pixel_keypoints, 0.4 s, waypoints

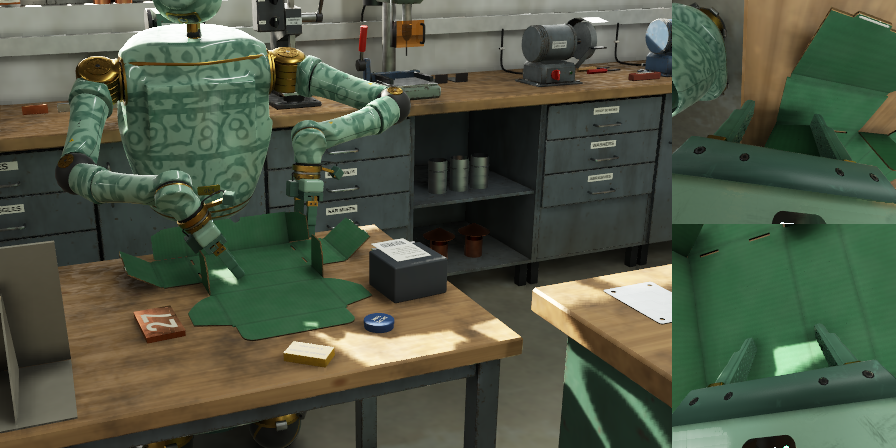R -220 87 1716, 52 73 44, 34 29 -89, 80. L -75 11 1891, -5 99 15, 35 16 -92, 77. Base. Camera 644, -2 -95 -32

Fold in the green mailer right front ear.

R365505503393556501402577504 L441429488451511492440500492 B500500500
